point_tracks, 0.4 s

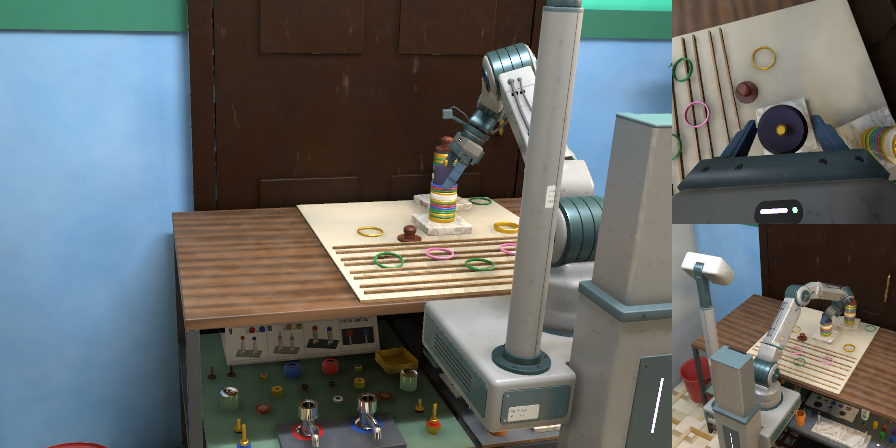R 273 -111 1865, -52 82 23, -8 -31 95, 80. Base. Camera 599, 3 -95 -31
0: (469.8, 139.0, 1.837)
1: (447.3, 184.5, 1.818)
2: (438.8, 174.3, 1.912)
base: (0.000, 0.000, 0.000)

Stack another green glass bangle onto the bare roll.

0: (470.0, 137.5, 1.836)
1: (447.6, 183.1, 1.817)
2: (439.1, 172.9, 1.911)
